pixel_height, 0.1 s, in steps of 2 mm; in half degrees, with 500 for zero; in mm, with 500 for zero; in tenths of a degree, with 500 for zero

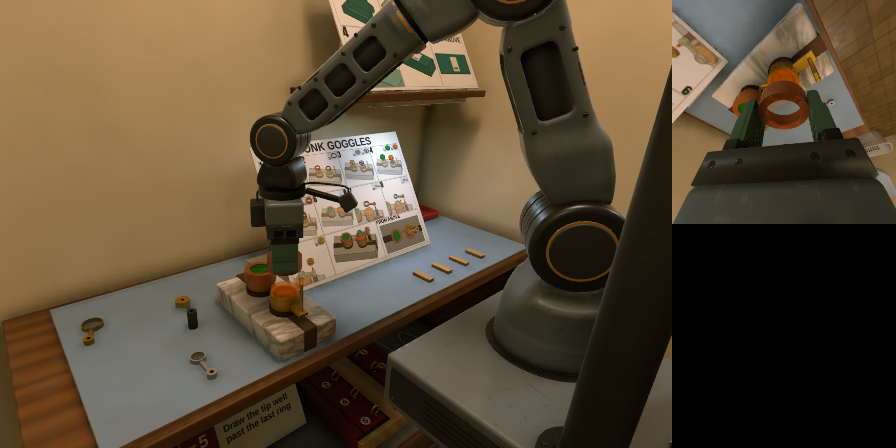R -75 293 609, 0 100 1, 20 1 -98, 54. Base. Camera 1291, 1 36 93, 100 -3 0

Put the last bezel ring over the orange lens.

R283262492500500500488 B500500500
